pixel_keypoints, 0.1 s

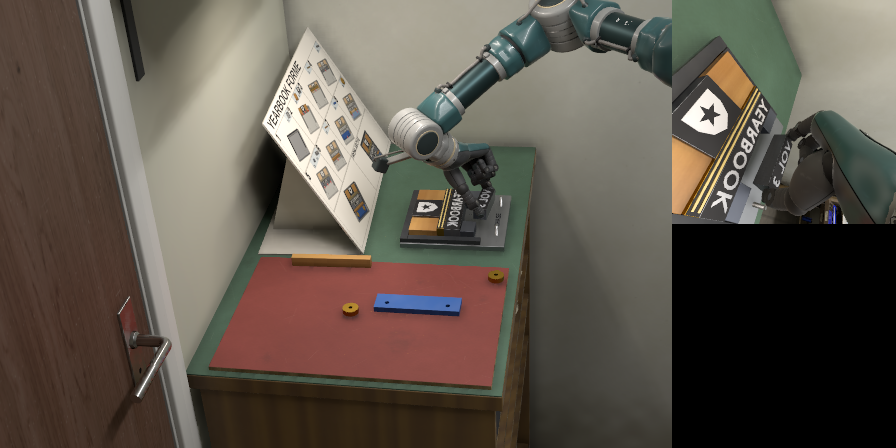R 265 -44 2009, 55 79 27, 35 -51 79, 43, tips 16 10 125, 16 90 128, 6 45 62, -10 43 56, -22 42 51. Base. Camera 1096, -9 -85 -52

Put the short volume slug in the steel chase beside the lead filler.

R611390504643481506649461501t503542490i502461496m500499501r500500500l500500500 B500500500
